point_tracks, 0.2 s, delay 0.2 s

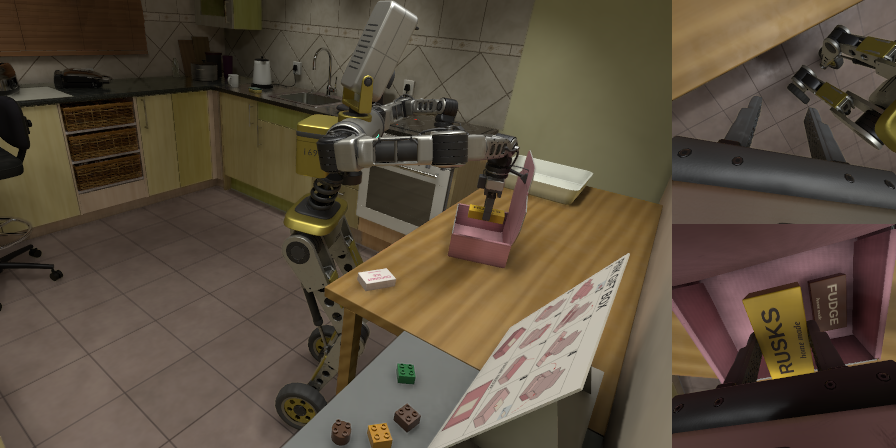R 458 -34 1281, -7 89 44, -32 40 -86, 50. L 362 -210 1530, -15 97 20, -96 -9 -27, 50. Base. Camera 611, 7 -90 -44
0: (495.1, 174.3, 1.228)
1: (485.9, 207.5, 1.311)
2: (485.5, 216.1, 1.251)
10: (441.3, 131.7, 1.506)
11: (426.1, 164.0, 1.521)
12: (443.3, 166.4, 1.540)
base: (0.000, 0.000, 0.000)

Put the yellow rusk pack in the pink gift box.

0: (489.7, 196.9, 1.259)
1: (481.0, 228.1, 1.340)
2: (480.4, 237.0, 1.283)
10: (441.3, 131.7, 1.506)
11: (426.2, 164.0, 1.521)
12: (443.4, 166.4, 1.540)
